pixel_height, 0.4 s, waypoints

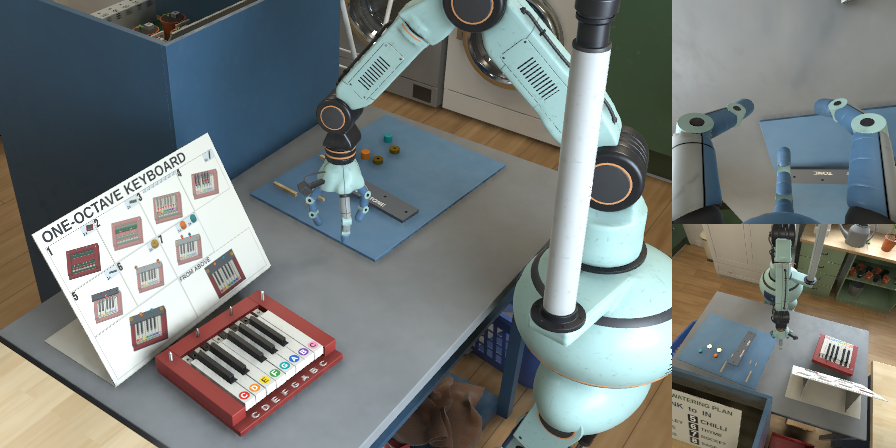R 22 1049 1451, 2 100 -6, -16 6 98, 78, tips 0 -47 147, 40 24 147, -41 24 147. Base. Camera 1140, 1 59 81, 100 -1 0

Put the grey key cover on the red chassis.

R369188089498450499501t500500500i500500500m500500500 B500500500
